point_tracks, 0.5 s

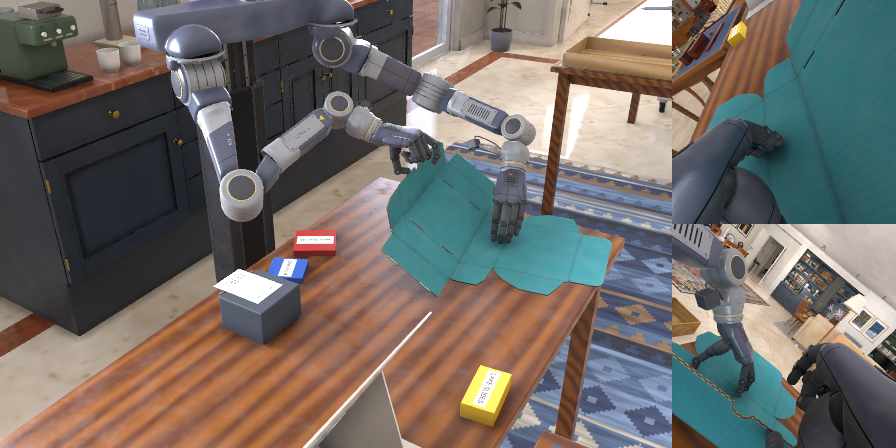R 198 -127 1614, 46 83 30, 84 -31 -45, 34, tips 15 14 111, 15 82 113, 6 43 74, -10 40 66, -21 39 59. L 392 5 1694, -4 88 47, 24 -44 86, 96, tips 17 9 122, 21 -106 124, 4 -108 125, -12 -107 122, -28 -104 102. Base. Camera 1596, -3 -88 -48
0: (398.0, 122.2, 1.578)
1: (410.4, 171.8, 1.626)
2: (431.3, 163.8, 1.601)
3: (0.015, 0.014, 0.111)
4: (0.015, 0.082, 0.113)
5: (0.006, 0.043, 0.074)
6: (-0.010, 0.040, 0.066)
7: (-0.021, 0.039, 0.059)
10: (504.2, 180.0, 1.638)
11: (497.7, 214.8, 1.744)
12: (495.7, 236.2, 1.644)
13: (0.017, 0.009, 0.122)
14: (0.021, -0.106, 0.124)
15: (0.004, -0.108, 0.125)
16: (-0.012, -0.107, 0.122)
17: (-0.028, -0.104, 0.102)
base: (0.000, 0.000, 0.000)

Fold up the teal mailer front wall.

0: (416.5, 115.3, 1.550)
1: (429.2, 165.7, 1.598)
2: (450.1, 157.6, 1.574)
3: (0.015, 0.015, 0.113)
10: (502.9, 188.6, 1.645)
11: (495.8, 220.8, 1.755)
12: (492.9, 244.1, 1.658)
13: (0.015, 0.008, 0.123)
14: (0.022, -0.106, 0.124)
15: (0.006, -0.108, 0.127)
17: (-0.028, -0.104, 0.103)
